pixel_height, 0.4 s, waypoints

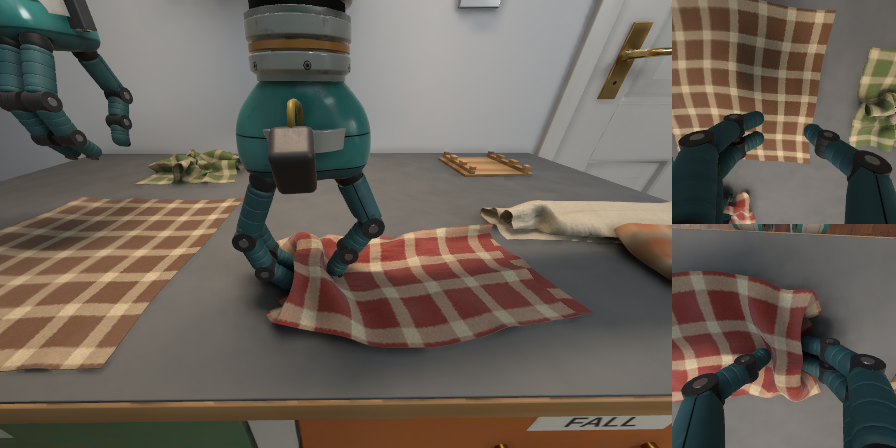R -22 144 174, -1 100 1, -100 0 -10, 28, tips 0 -22 143, 12 23 145, -12 23 145. L -279 54 296, -1 100 0, -1 0 100, 40, tips 0 29 145, 12 -28 147, -12 -28 147. Base. Head 0 30. Camera 337, 0 50 87, 100 0 0

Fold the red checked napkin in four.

R316264194500500500489t500508500i500493500m500492500 L099138283500499499500t500500500i500500500m500500500 B500501500 E498499
